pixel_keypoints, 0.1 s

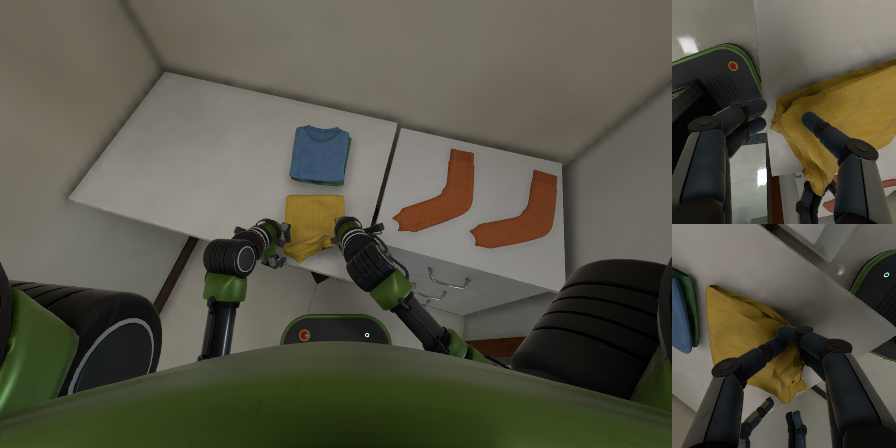R 17 34 786, -13 7 99, 33 94 -2, 0, tips 0 -5 142, 12 2 143, -12 11 146. L -144 67 782, 15 29 94, 36 -91 23, 38, tips 0 28 146, 12 -27 147, -12 -27 147. Base. Camera 1572, 0 -41 -91

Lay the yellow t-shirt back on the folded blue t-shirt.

R513515500t500514493i500492496m500485493 L432510502t500500500i500500500m500500500 B500500500
